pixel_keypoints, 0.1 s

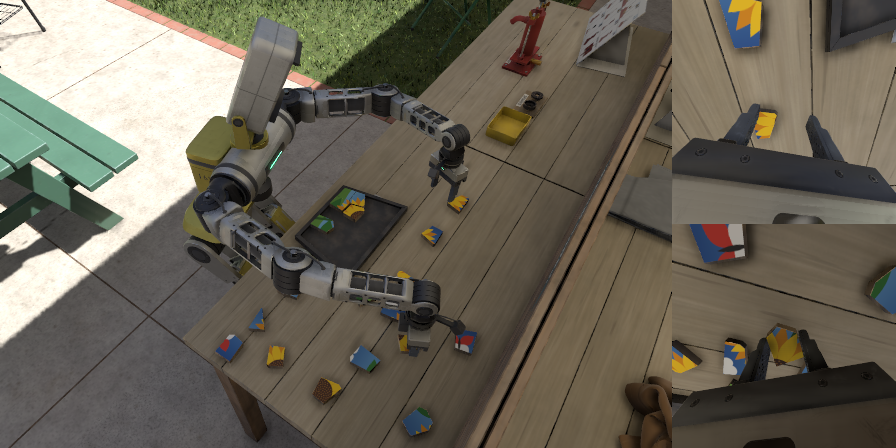R 189 288 1193, 1 64 77, -13 77 -63, 41. L 324 -102 1494, 0 63 77, -56 -64 52, 65. Base. Camera 1173, 0 -63 -78

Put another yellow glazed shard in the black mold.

R574617518566640514573669519 L612406500 B500500500
